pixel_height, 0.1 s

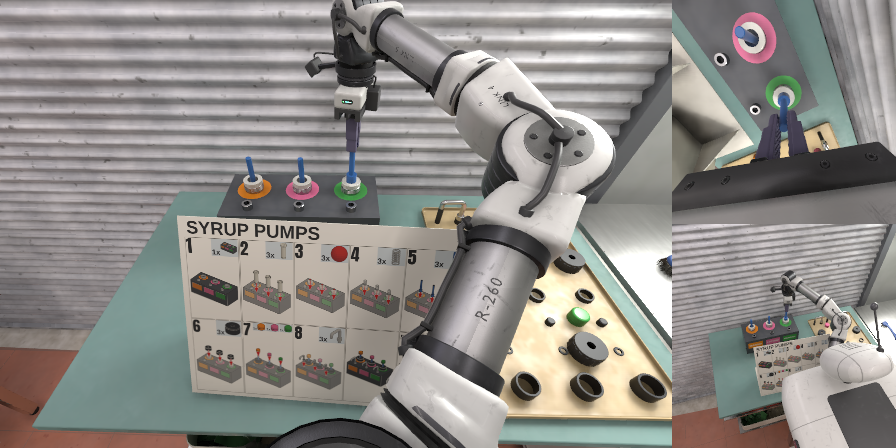R 34 318 568, 0 100 0, 27 0 96, 10. Base. Camera 566, 0 69 72, 100 0 0

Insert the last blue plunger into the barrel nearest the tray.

R352145243500500500490 B500500500
